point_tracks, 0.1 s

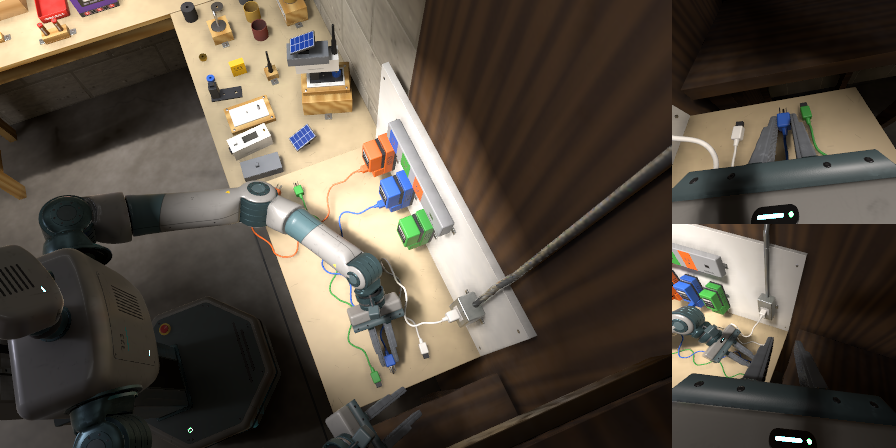R 134 347 893, 66 -18 73, 55 77 -31, 39. L 135 342 1192, 27 89 35, -94 32 -9, 24. Base. Camera 1278, -3 -36 -93
0: (367.2, 436.3, 0.805)
1: (396.1, 390.6, 0.902)
2: (414.5, 418.1, 0.884)
10: (376.3, 318.3, 1.149)
11: (379.7, 360.0, 1.190)
12: (395.7, 354.0, 1.194)
base: (0.000, 0.000, 0.000)

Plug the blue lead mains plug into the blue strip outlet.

0: (367.0, 436.2, 0.805)
1: (396.0, 390.6, 0.902)
2: (414.4, 418.0, 0.884)
10: (366.7, 315.9, 1.112)
11: (376.9, 357.0, 1.153)
12: (384.3, 353.8, 1.155)
